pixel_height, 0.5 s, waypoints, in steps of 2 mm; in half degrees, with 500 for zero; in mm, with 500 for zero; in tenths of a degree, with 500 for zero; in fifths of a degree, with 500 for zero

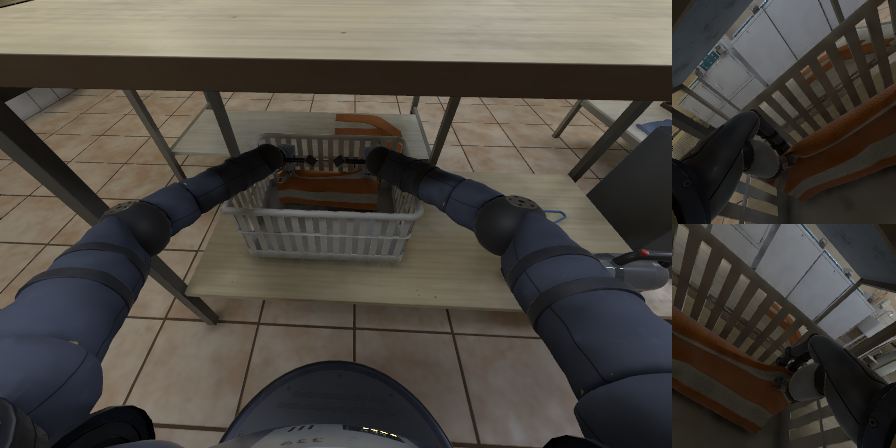R 102 524 661, 2 96 29, 5 -29 95, 2, tips 16 38 124, 26 55 125, 3 55 125, -10 43 56, -22 42 51. L -145 524 672, 1 96 30, -4 30 -95, 3, tips 16 -35 125, 17 -53 125, 5 -52 125, -10 -43 56, -22 -41 51. Base. Head 3 50. Camera 937, 0 77 64, 100 0 0

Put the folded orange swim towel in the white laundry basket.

R366196186454500503498t504533483i494484492m502485492r500500500l501500500 L289194186453501502497t504463482i503517492m500515490r500500500l501500500 B500500500
